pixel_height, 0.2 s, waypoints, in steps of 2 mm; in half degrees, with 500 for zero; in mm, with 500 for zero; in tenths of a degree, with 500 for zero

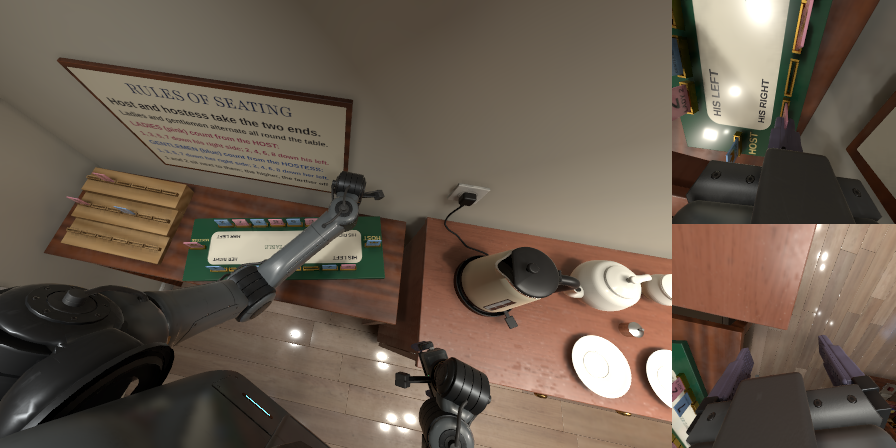R 221 737 -92, 0 100 0, 23 0 -97, 94. L 37 795 339, 0 100 0, -1 0 100, 2. Base. Camera 1673, 0 93 37, 100 0 0

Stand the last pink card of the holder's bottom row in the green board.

R424367468500499500500 L346218434500500500498 B500501500
